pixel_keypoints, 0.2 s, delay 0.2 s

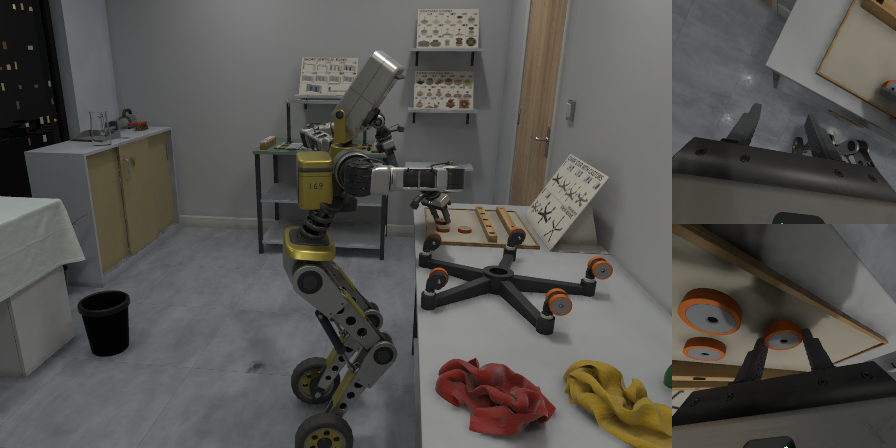R 412 -20 2023, 39 73 56, -61 -24 75, 49. L 252 -253 2249, 37 87 33, 12 31 -94, 62. Base. Camera 634, 0 -95 -31

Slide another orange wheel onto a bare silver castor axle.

R597433469610473473600467469 L548373500 B500500500
